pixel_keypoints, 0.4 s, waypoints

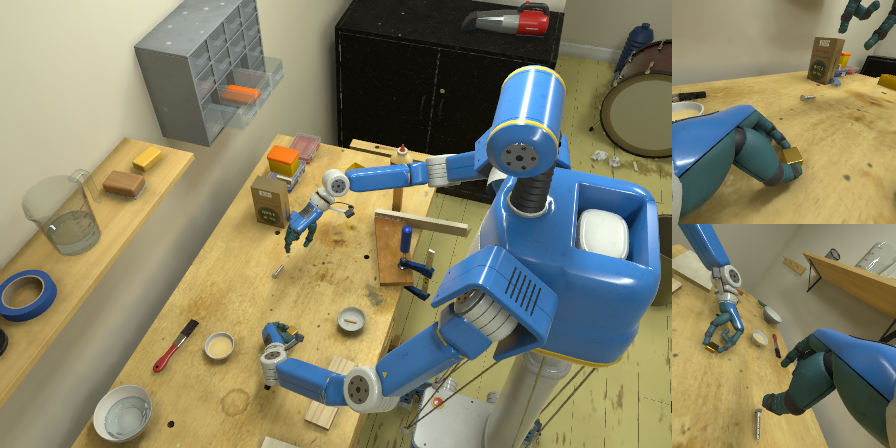R -115 66 1633, -22 78 59, -76 24 -60, 32, tips 15 14 124, 15 79 125, 6 44 74. L -136 316 1628, 48 5 88, 77 46 -45, 16, tips 15 -24 124, 16 -64 125, 7 -45 63. Base. Camera 1436, -2 -66 -75

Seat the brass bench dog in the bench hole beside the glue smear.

R468485500t500500500i500500500m500500500 L429666500466671492442645508t501542497i500461500m500501509 B500500500
